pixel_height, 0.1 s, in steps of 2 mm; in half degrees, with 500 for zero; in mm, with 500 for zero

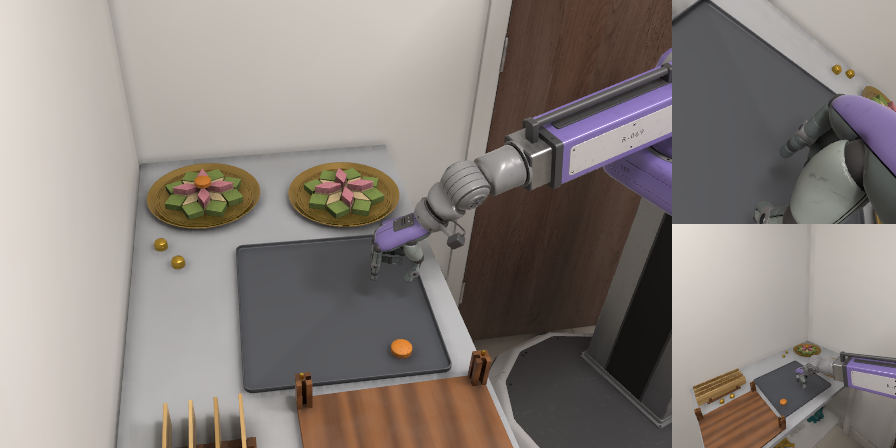R 116 858 950, 0 100 1, -100 0 6, 26, tips 15 16 122, 15 78 123, 6 36 86, -9 31 78, -18 32 70. Camera 1753, 1 61 79, 100 -2 0

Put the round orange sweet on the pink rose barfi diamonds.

R399297446499498500501t500500500i500500500m500500500r500500500l500500500
